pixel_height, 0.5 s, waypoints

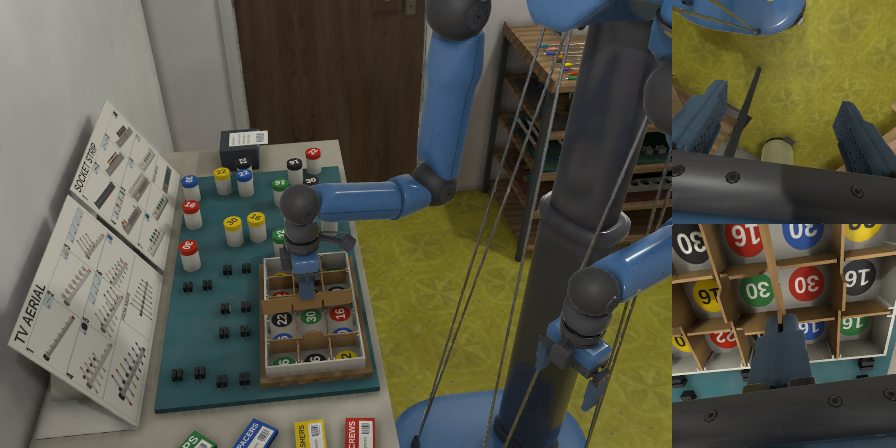R -89 913 932, -1 100 0, 16 0 -99, 2. L 376 925 704, 0 100 0, 54 0 -84, 94. Base. Camera 1042, -2 62 78, 100 3 0

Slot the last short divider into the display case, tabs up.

R309295113500507500498 L565381117 B500500500
